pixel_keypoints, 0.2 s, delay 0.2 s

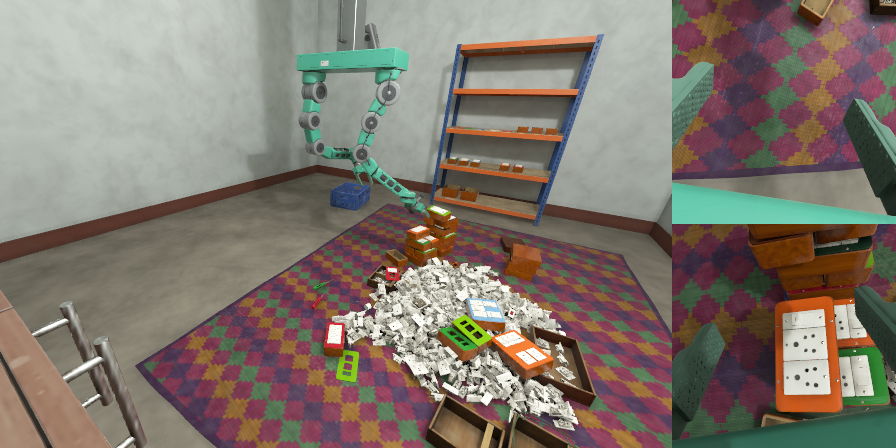R 551 -67 1836, 53 38 76, 71 29 -64, 104. L 224 -297 2060, 39 92 -7, -73 26 -64, 104. Base. Camera 975, 3 -92 -39

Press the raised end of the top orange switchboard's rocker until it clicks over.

R574475505574483503589491498 L523416500 B500500500
